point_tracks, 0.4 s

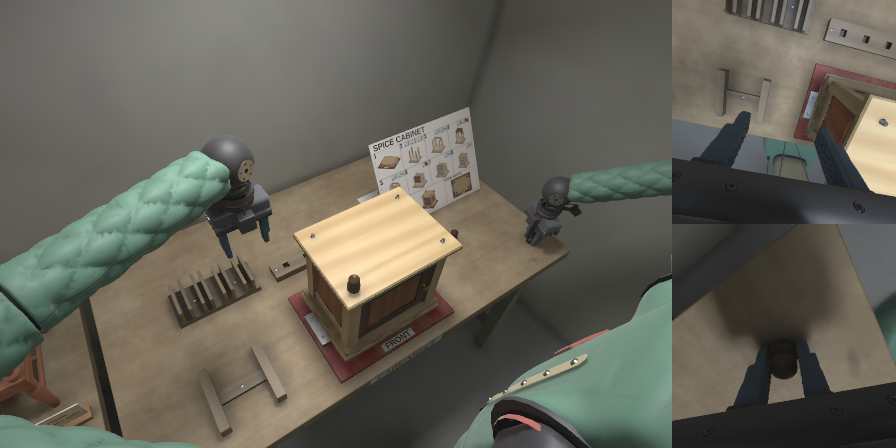R 637 47 1295, -1 67 74, 21 72 -66, 27. L -181 39 809, -1 68 74, 85 -39 36, 70. Base. Camera 998, 1 -67 -74
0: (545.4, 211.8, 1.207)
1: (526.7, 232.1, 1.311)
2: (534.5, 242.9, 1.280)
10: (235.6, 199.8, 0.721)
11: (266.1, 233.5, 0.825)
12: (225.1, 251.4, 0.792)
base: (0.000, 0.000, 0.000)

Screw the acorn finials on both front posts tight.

0: (545.6, 211.7, 1.207)
1: (529.2, 235.1, 1.302)
2: (532.4, 239.7, 1.289)
10: (235.5, 199.8, 0.720)
11: (266.1, 233.6, 0.825)
12: (225.0, 251.4, 0.792)
